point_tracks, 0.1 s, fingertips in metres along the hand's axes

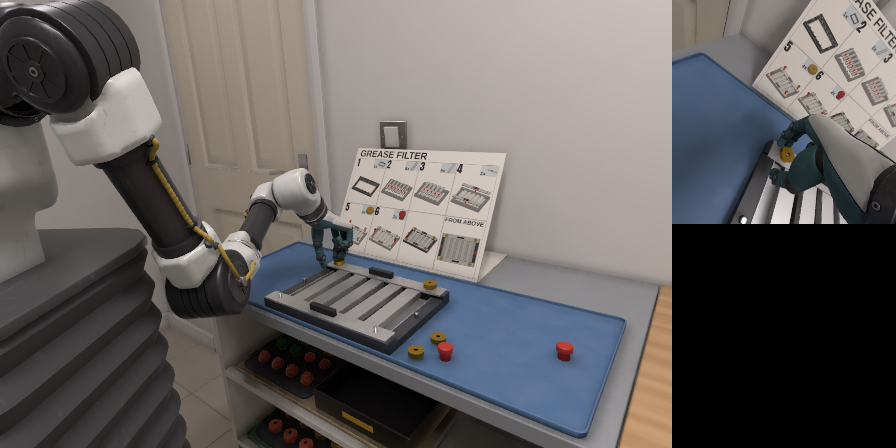R -12 81 1014, 7 95 31, 64 -28 71, 37, tips 15 22 124, 24 72 126, 8 77 126, -10 40 65, -21 39 59. Base. Camera 1284, -7 -95 -30
0: (326.0, 208.9, 0.977)
1: (322.1, 261.6, 0.994)
2: (337.8, 253.3, 1.035)
3 thumb: (0.015, 0.022, 0.124)
4 index: (0.024, 0.072, 0.126)
5 middle: (0.008, 0.077, 0.126)
6 ring: (-0.010, 0.040, 0.065)
7 little: (-0.021, 0.039, 0.059)
base: (0.000, 0.000, 0.000)

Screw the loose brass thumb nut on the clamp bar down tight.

0: (342.0, 209.4, 0.966)
1: (338.2, 262.5, 0.983)
2: (352.5, 254.7, 1.022)
3 thumb: (0.016, 0.022, 0.124)
4 index: (0.023, 0.072, 0.125)
5 middle: (0.007, 0.071, 0.125)
